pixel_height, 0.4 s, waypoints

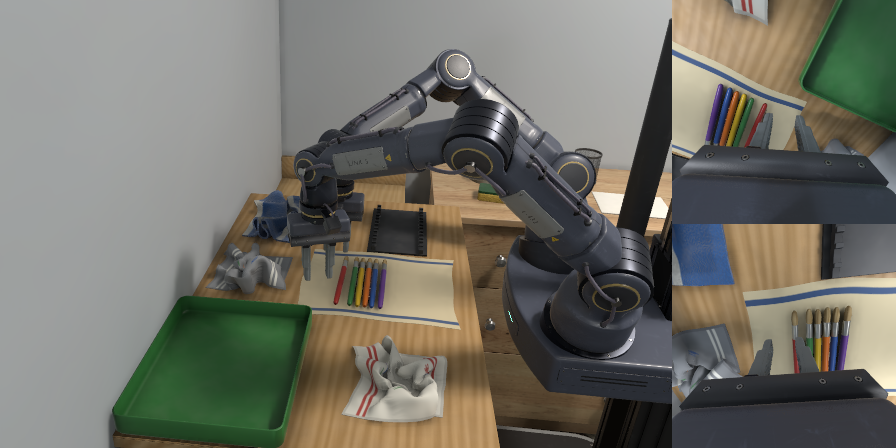R 15 649 1168, 0 100 0, 99 0 -13, 32. L -21 619 1005, 0 100 0, -97 0 -22, 32. Base. Camera 706, 1 46 89, 100 -2 0

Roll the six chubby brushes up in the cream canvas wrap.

R321242049500500500500 L307275054500541501500 B500500500
